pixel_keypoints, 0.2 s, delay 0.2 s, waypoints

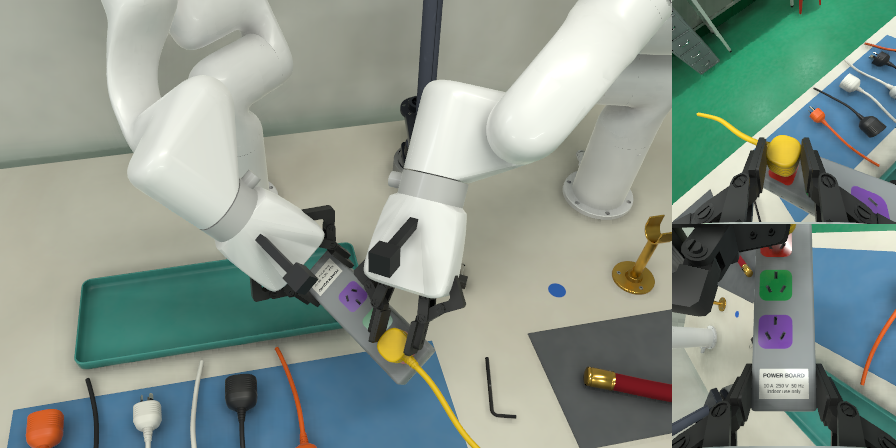R -19 65 831, 67 51 54, -65 75 9, 59. L 71 119 729, -23 97 7, -86 -24 45, 36. Camera 848, 0 -67 -74

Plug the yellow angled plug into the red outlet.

R417503500501543500467602499 L587501502553648492569656514
